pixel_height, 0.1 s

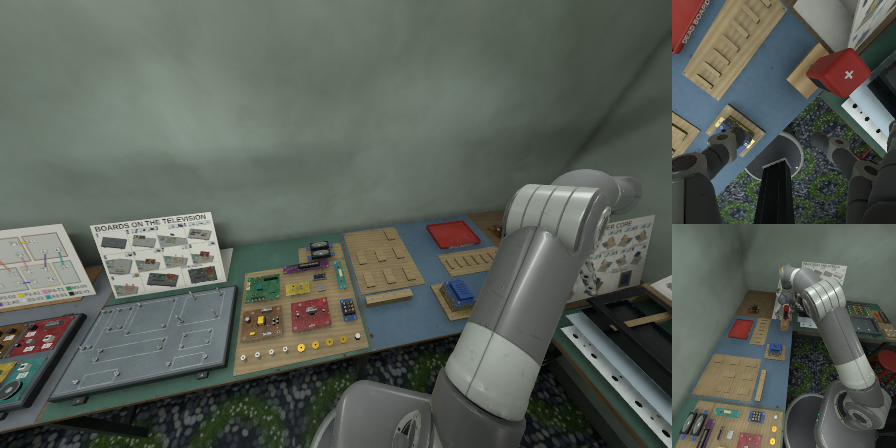R 658 594 439, 1 100 -2, 77 -2 -64, 84, tips 0 -62 176, 30 124 157, 0 45 178, -30 124 157. Base. Camera 824, 0 68 73, 100 0 0

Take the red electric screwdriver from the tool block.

R554258255501461500487t500510500i500500500m500496500r500500500 B500500500
